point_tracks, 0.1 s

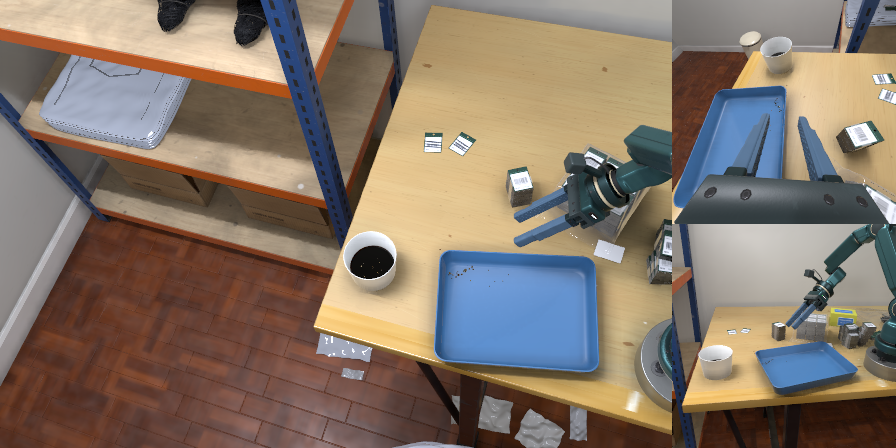R 306 6 1211, -67 39 64, 16 -76 63, 42. Camera 1220, -14 -45 -88
0: (586.2, 196.6, 1.134)
1: (521.6, 241.4, 1.191)
2: (521.5, 212.6, 1.230)

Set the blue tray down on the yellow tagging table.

0: (598.1, 183.5, 1.105)
1: (531.4, 230.2, 1.162)
2: (530.9, 201.1, 1.201)
